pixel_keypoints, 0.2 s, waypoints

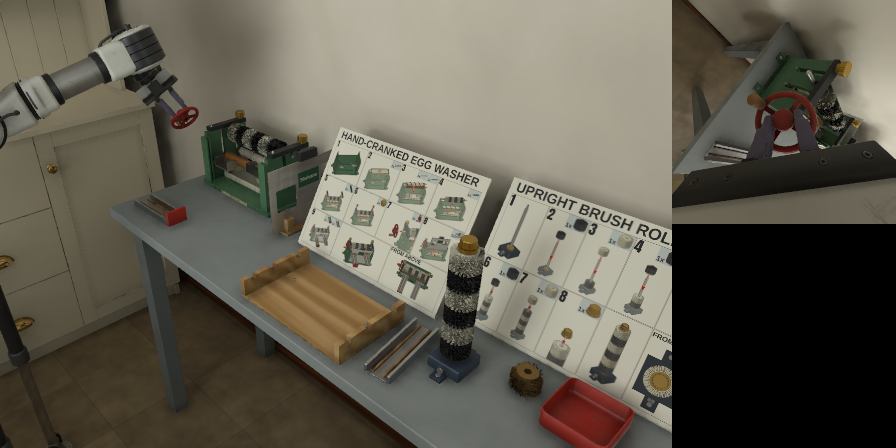R -447 -321 1668, 60 71 37, 78 -62 -7, 27. Base. Camera 1529, 0 -87 -49

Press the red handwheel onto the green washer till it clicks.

R319289540348335522355322524 B500500500
